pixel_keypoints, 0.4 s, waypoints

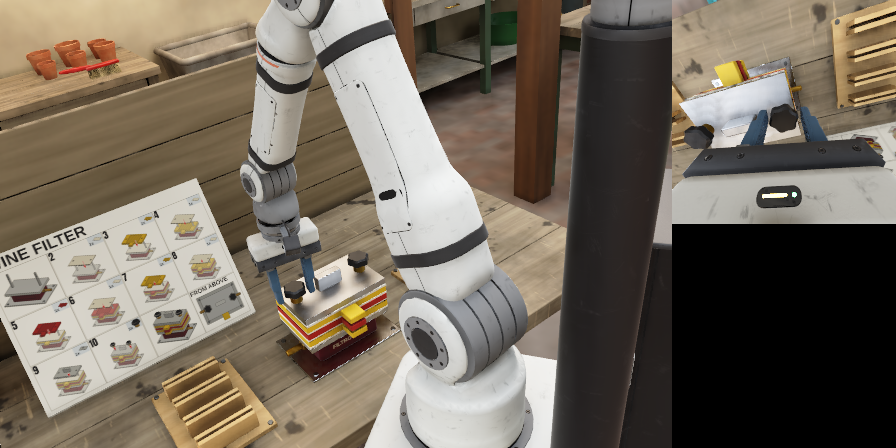R -72 115 1032, 14 85 51, -91 32 -27, 47. Base. Camera 771, -14 -85 -52

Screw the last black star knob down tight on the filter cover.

R445510501470590498445604503 B500500500
